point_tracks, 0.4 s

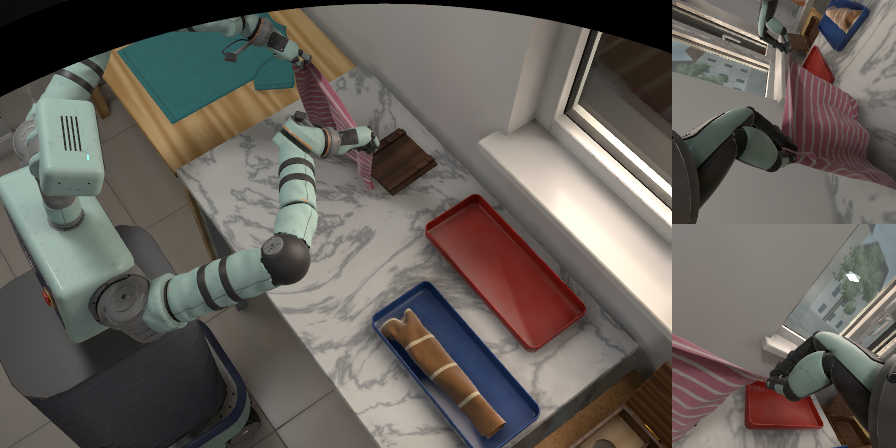R 74 -166 1717, 40 23 89, 89 -32 -32, 0, tips 15 26 104, 17 36 103, 4 32 102. L -79 -365 1842, 41 23 88, -82 -33 46, 0, tips 10 -32 104, 18 -39 104, 1 -43 108. Base. Camera 1694, -4 -51 -86
0: (348.1, 126.8, 1.611)
1: (365.5, 147.4, 1.721)
2: (374.0, 144.1, 1.714)
3: (0.015, 0.026, 0.104)
4: (0.017, 0.036, 0.103)
5: (0.004, 0.032, 0.102)
10: (275.9, 41.4, 1.736)
11: (297.0, 63.0, 1.847)
12: (304.0, 65.1, 1.838)
13: (0.010, -0.032, 0.104)
14: (0.018, -0.039, 0.104)
15: (0.001, -0.043, 0.108)
base: (0.000, 0.000, 0.000)

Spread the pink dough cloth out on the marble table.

0: (325.9, 158.4, 1.645)
1: (339.6, 180.9, 1.755)
2: (348.1, 178.1, 1.751)
3: (0.014, 0.038, 0.100)
4: (0.016, 0.028, 0.099)
10: (255.2, 71.1, 1.773)
11: (273.3, 93.4, 1.885)
12: (279.2, 97.4, 1.876)
13: (0.015, -0.048, 0.098)
14: (0.016, -0.027, 0.099)
15: (0.004, -0.032, 0.102)
